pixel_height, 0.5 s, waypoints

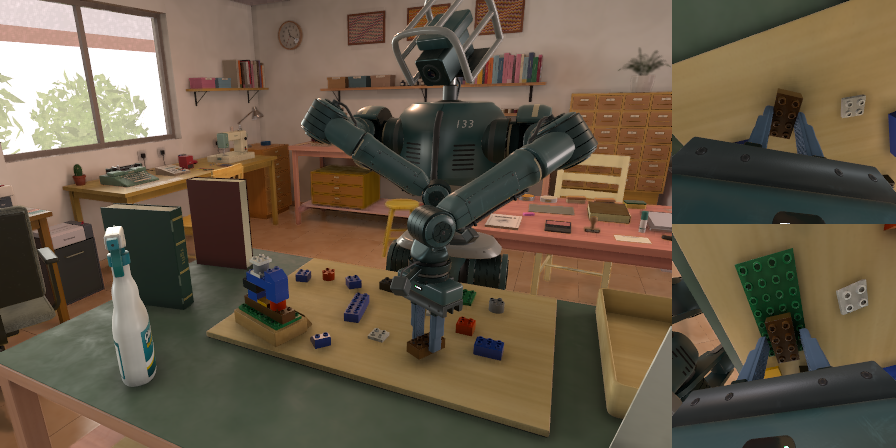R 213 433 930, -1 100 1, -45 0 -89, 44. L 149 424 675, 0 100 0, -56 0 83, 30. Base. Camera 474, -1 29 96, 100 3 0

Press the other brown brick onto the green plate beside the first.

R422270067498500500506 L436308078500533500470 B500500500
